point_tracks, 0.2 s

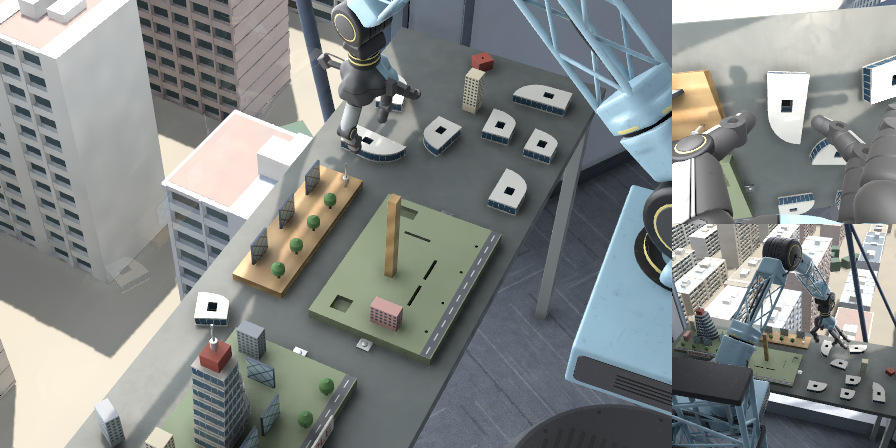R 65 -187 2124, 7 64 76, 58 -65 50, 69, tips 0 -47 175, 30 122 159, 0 45 178, -30 122 159. Base. Camera 1466, 0 -69 -72
0: (365.1, 81.8, 2.033)
1: (355.0, 141.3, 2.102)
2: (380.6, 113.7, 2.147)
3: (0.000, -0.047, 0.175)
4: (0.030, 0.122, 0.159)
5: (0.000, 0.045, 0.178)
6: (-0.030, 0.122, 0.159)
base: (0.000, 0.000, 0.000)

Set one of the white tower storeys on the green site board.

0: (364.8, 83.0, 2.044)
1: (354.3, 141.9, 2.114)
2: (379.7, 113.9, 2.158)
3: (0.000, -0.048, 0.175)
4: (0.030, 0.126, 0.155)
5: (0.000, 0.046, 0.178)
6: (-0.030, 0.126, 0.155)
